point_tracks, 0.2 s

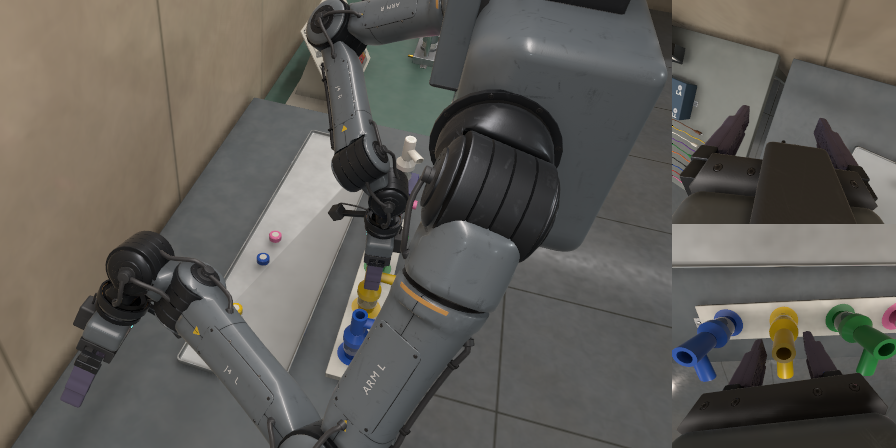R 73 96 1202, -9 72 69, 11 -68 73, 53. L -356 214 879, -49 78 39, 5 -42 91, 94. Base. Camera 1010, 9 -72 -68
0: (380.4, 227.8, 1.120)
1: (370.7, 285.1, 1.176)
2: (373.2, 258.2, 1.229)
10: (117.0, 310.5, 0.832)
11: (104.2, 346.8, 0.930)
12: (70.8, 397.6, 0.827)
base: (0.000, 0.000, 0.000)

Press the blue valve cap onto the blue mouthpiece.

0: (380.8, 225.0, 1.115)
1: (371.0, 282.6, 1.171)
2: (373.5, 255.7, 1.224)
10: (117.1, 310.6, 0.832)
11: (104.2, 346.9, 0.930)
12: (70.9, 397.7, 0.827)
